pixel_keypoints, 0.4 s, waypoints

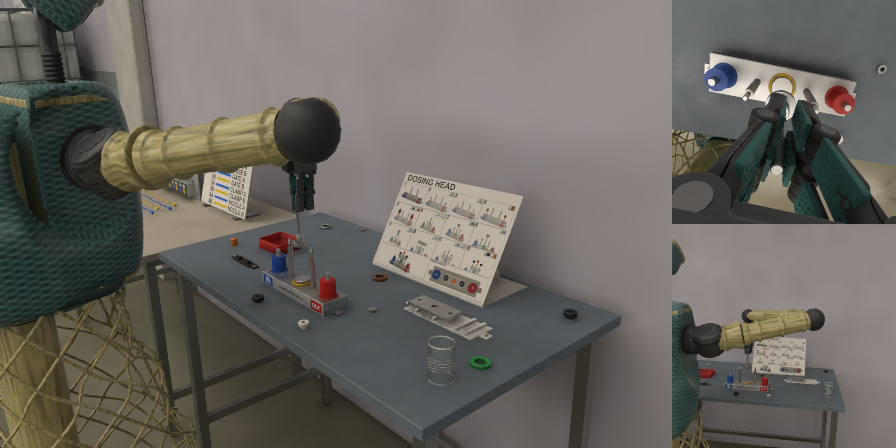R -87 -54 1555, 4 95 30, 52 23 -82, 9. Base. Camera 668, -4 -95 -30

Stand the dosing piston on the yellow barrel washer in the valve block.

R465436513466500511469503515 B500500500
